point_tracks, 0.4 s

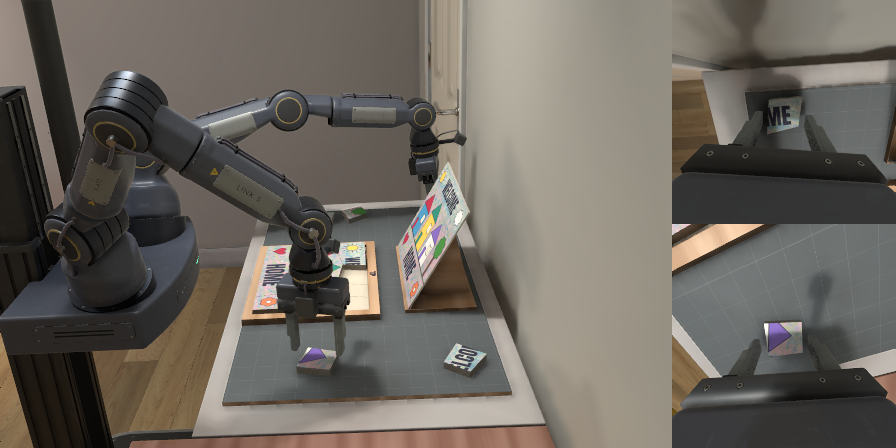R -31 202 1180, 6 92 39, 96 6 -28, 68. L 243 -59 1748, 20 91 37, -16 40 -90, 60. Base. Camera 697, -6 -92 -39
0: (311.3, 280.2, 1.133)
1: (291.9, 340.6, 1.193)
2: (341.5, 346.2, 1.168)
10: (425.2, 153.7, 1.704)
11: (432.2, 205.3, 1.711)
12: (433.4, 193.4, 1.784)
base: (0.000, 0.000, 0.000)

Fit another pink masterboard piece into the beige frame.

0: (311.5, 283.9, 1.136)
1: (292.2, 344.1, 1.195)
2: (341.7, 349.7, 1.170)
10: (425.2, 153.7, 1.703)
11: (432.2, 205.3, 1.711)
12: (433.4, 193.4, 1.784)
